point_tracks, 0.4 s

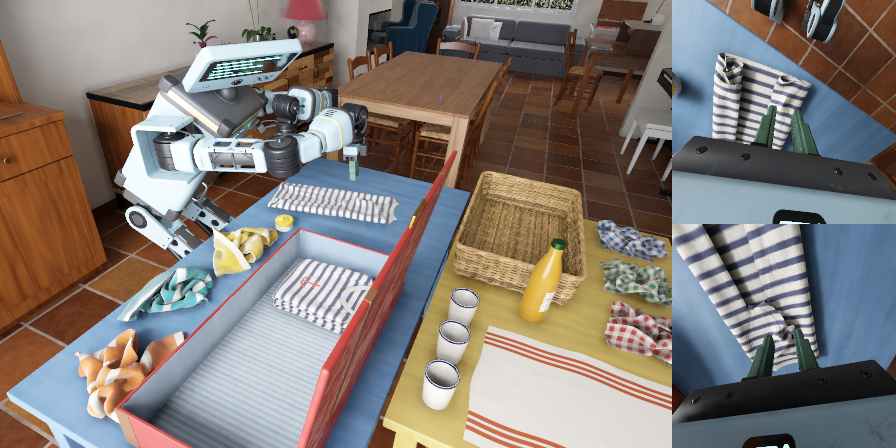R 63 -171 1439, 3 85 52, 27 -51 82, 28. L -173 -214 1486, -4 84 54, 10 -54 84, 22. Base. Camera 740, 4 -84 -54
0: (353.1, 140.3, 1.376)
1: (351.7, 176.4, 1.420)
2: (355.0, 170.7, 1.459)
10: (285.6, 130.5, 1.421)
11: (287.7, 160.4, 1.504)
12: (285.4, 165.3, 1.469)
base: (0.000, 0.000, 0.000)

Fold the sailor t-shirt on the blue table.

0: (353.3, 140.4, 1.376)
1: (351.8, 176.6, 1.420)
2: (355.1, 170.9, 1.459)
10: (285.8, 130.6, 1.421)
11: (287.8, 160.6, 1.504)
12: (285.5, 165.5, 1.468)
base: (0.046, -0.021, 0.007)
